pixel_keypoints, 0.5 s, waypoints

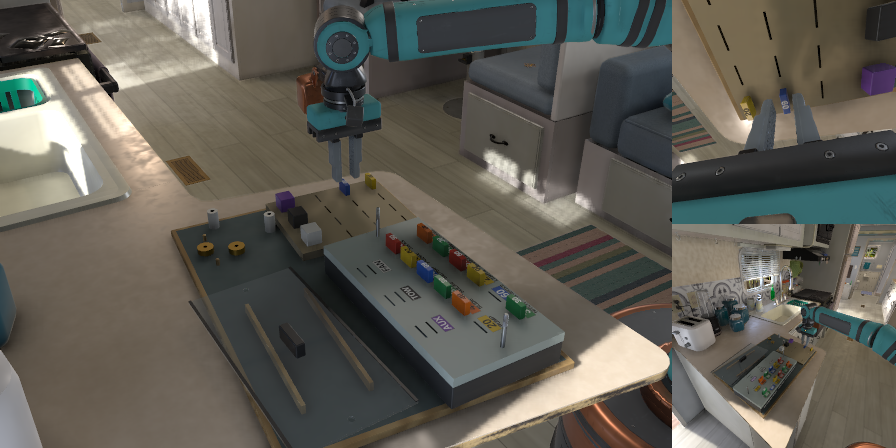R 16 -87 1198, 3 86 51, -91 24 -34, 21. Camera 608, -3 -86 -51

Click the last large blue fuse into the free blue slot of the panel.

R506341518519436517496444517
